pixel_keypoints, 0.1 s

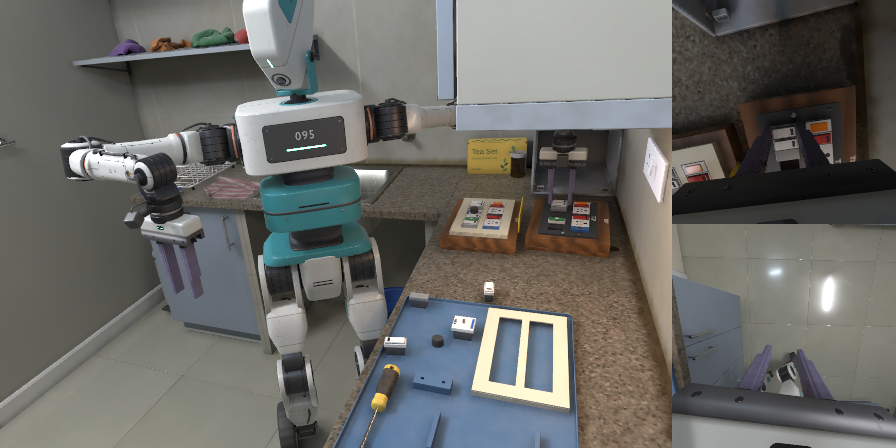R -313 136 1015, 11 91 40, -87 -11 49, 46. L 708 -75 1523, 11 91 39, 89 8 -45, 45. Base. Camera 666, -11 -91 -39

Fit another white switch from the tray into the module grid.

R338518500 L724409500735465498708462502 B500500500
